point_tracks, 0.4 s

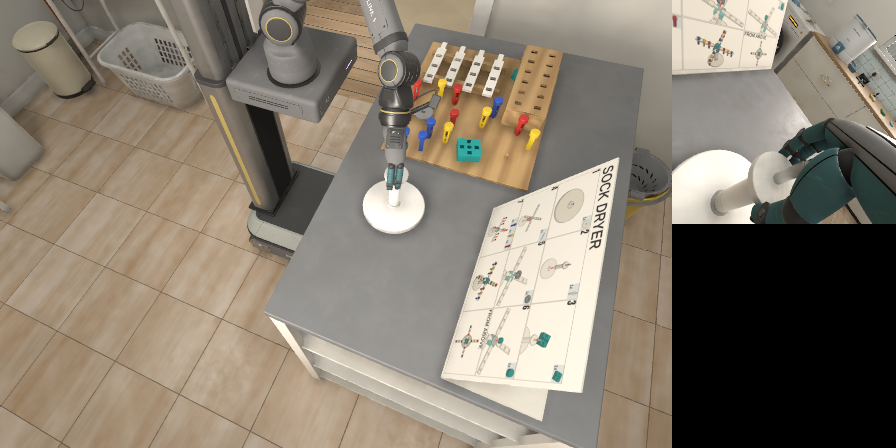R 130 -108 892, 8 48 87, -17 87 -46, 45, tips 13 10 104, 18 69 105, 3 67 105. Base. Camera 1717, -7 -49 -87
0: (397.8, 136.5, 0.787)
1: (396.5, 161.2, 0.907)
2: (393.5, 185.5, 0.877)
3: (0.013, 0.010, 0.104)
4: (0.018, 0.069, 0.105)
5: (0.003, 0.067, 0.105)
base: (0.000, 0.000, 0.000)

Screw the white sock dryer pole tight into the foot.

0: (399.6, 134.9, 0.786)
1: (406.3, 168.2, 0.893)
2: (386.0, 177.1, 0.886)
3: (0.014, 0.028, 0.101)
4: (0.018, 0.059, 0.104)
5: (0.003, 0.059, 0.103)
